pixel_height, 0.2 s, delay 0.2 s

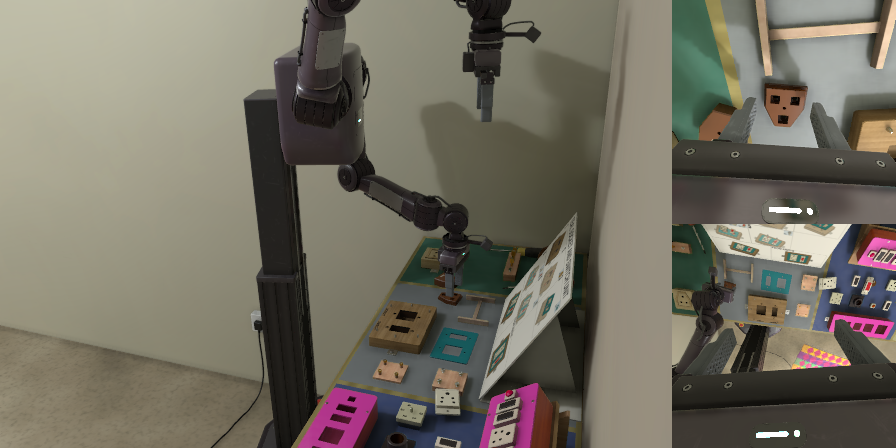R 287 268 1212, 0 100 0, -15 0 -99, 110. L 287 825 1482, 0 100 0, -51 1 -86, 60. Base. Camera 870, -2 38 92, 100 6 0

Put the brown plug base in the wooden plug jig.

R483108602500500500500 L453292024499500501500 B500500500
